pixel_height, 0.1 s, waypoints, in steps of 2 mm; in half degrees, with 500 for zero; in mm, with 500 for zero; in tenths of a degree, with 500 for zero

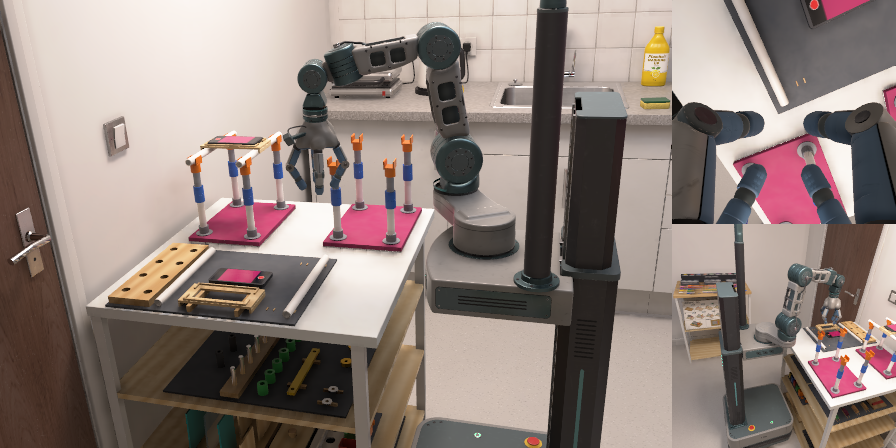R -74 547 1615, -3 100 3, -9 -3 100, 56, tips 0 -38 157, 38 0 158, 0 38 157, -38 0 158. Base. Camera 1578, -2 38 93, 100 6 0

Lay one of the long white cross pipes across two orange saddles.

R310223476498474497499t500501500i500500500m500501501r500500500 B500500500
